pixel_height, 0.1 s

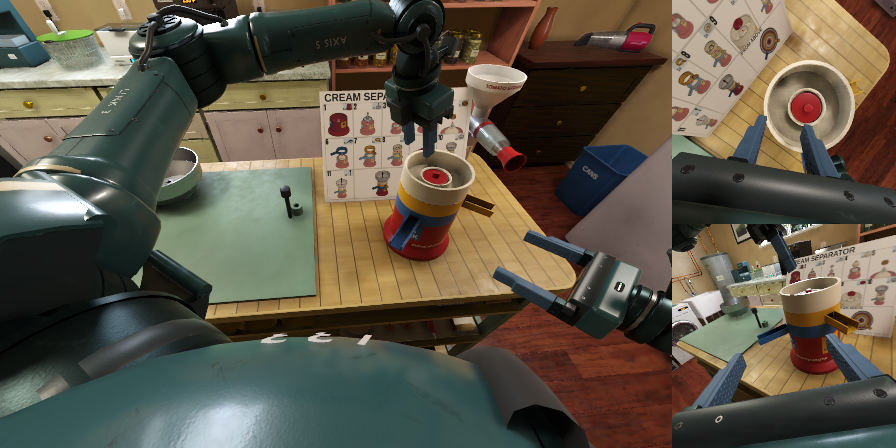R 290 331 230, -64 17 75, 76 0 65, 99. L 162 261 446, 30 94 17, 51 0 -86, 43. Base. Head 31 48. Camera 527, 0 74 67, 100 0 0

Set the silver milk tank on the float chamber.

R518255196500500500500 L390144256500486501503 B500500500 E500500
